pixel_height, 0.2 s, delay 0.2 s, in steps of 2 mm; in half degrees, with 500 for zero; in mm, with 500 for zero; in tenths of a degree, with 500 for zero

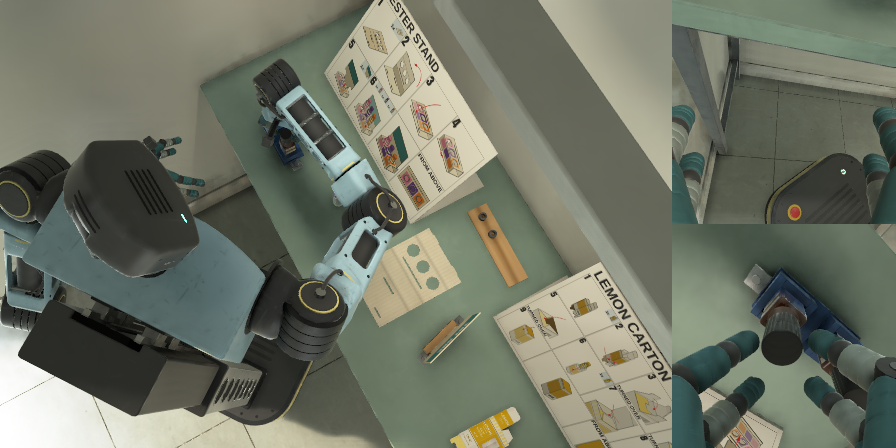R -97 1274 535, 3 100 3, -93 2 36, 31, tips 18 -24 131, 19 24 131, -19 22 131, -19 -22 131. L -342 1376 479, 72 64 26, 49 -21 -85, 112, tips 19 66 131, 19 -66 131, -19 -66 131, -19 66 131. Base. Camera 2177, 0 97 24, 100 0 0

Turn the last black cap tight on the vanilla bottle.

R280127452500398500499t500500500i500500500m500501500r500500500 L184166401 B500500500
